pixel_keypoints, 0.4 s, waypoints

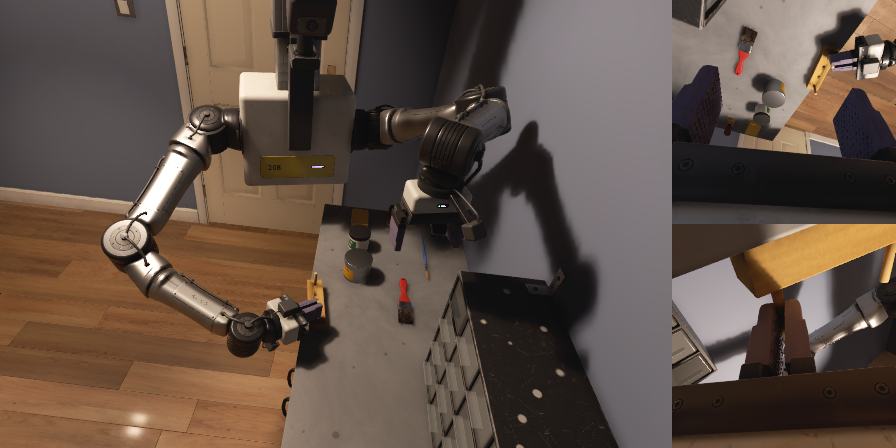R -50 197 963, 82 -21 54, -56 -55 62, 6. L 153 23 709, -8 78 62, -98 4 -18, 94. Base. Camera 817, 8 -78 -62

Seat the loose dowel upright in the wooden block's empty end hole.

R431654501479630502475622497 L604430500 B500500500
